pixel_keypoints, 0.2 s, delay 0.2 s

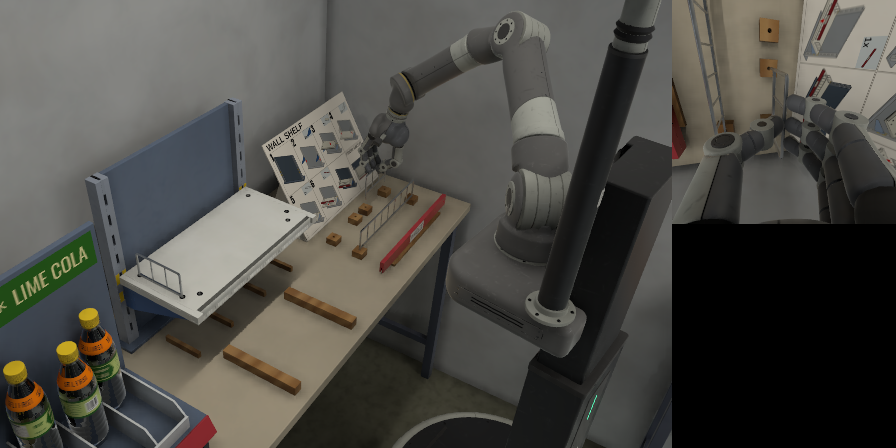R 122 -177 1983, -25 69 67, -82 -52 23, 0, tips 0 -12 176, 30 11 178, 0 11 178, -30 10 178. Base. Camera 1159, 3 -81 -59

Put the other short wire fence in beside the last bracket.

R541347466532399465525395464t500515493i500492497m500492497r500491496 B500500500
